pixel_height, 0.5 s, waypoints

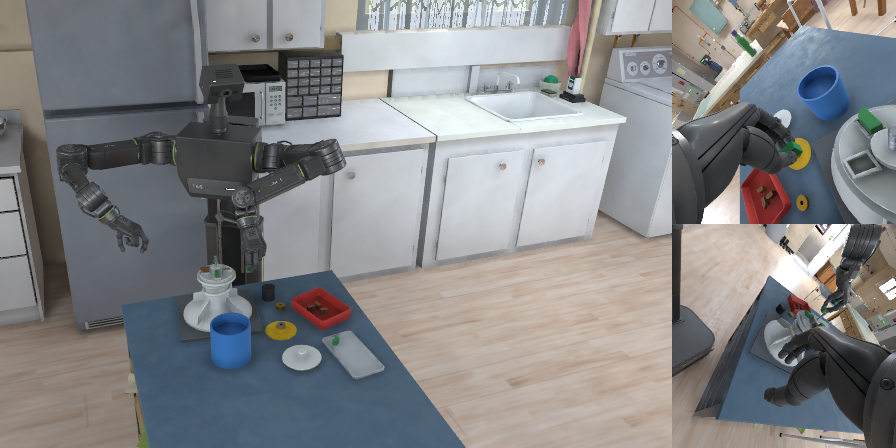R -576 999 1774, 0 100 0, 100 0 5, 44, tips 13 11 105, 20 68 105, 6 68 105, -8 33 56, -18 33 50. L -212 1010 1714, 0 100 0, -41 0 91, 7, tips 12 -29 104, 20 -48 105, 5 -48 105, -9 -35 48, -18 -34 43. Base. Camera 1202, 2 45 89, 100 -4 0

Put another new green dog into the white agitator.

R131247203500500500499t500500500i500500500m500500500r500500500l500500500 L225261191500518500493t502485494i499508497m500508497r500499499l500499499
